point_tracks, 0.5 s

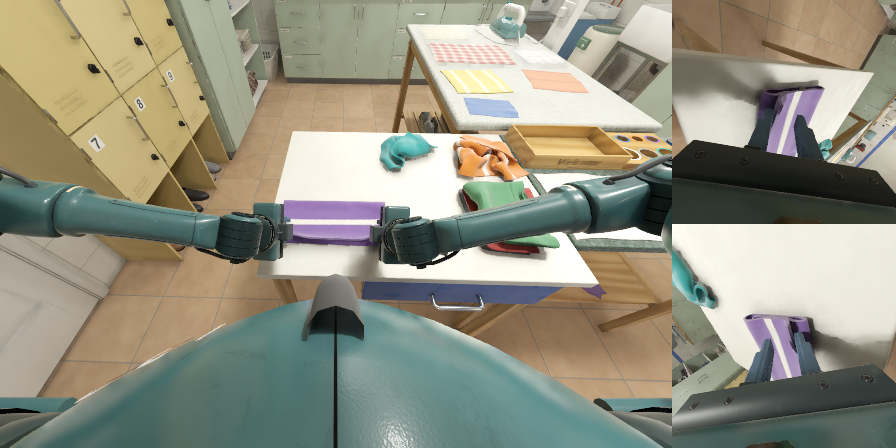R 108 17 583, -6 -4 100, -3 100 4, 30. L -122 11 586, 13 -3 99, 3 -100 -4, 30. Base. Head 0 52. Camera 1333, 0 -62 -78
0: (396.3, 234.6, 0.464)
1: (381.1, 219.4, 0.582)
2: (380.2, 240.5, 0.584)
10: (262.8, 231.0, 0.467)
11: (284.2, 217.2, 0.585)
12: (283.8, 238.2, 0.587)
base: (0.000, 0.000, 0.000)
head: (-0.001, 0.901)

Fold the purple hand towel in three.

0: (405.8, 230.4, 0.427)
1: (386.4, 226.4, 0.549)
2: (386.5, 249.0, 0.541)
10: (252.5, 227.9, 0.430)
11: (277.2, 224.7, 0.551)
12: (275.7, 247.1, 0.543)
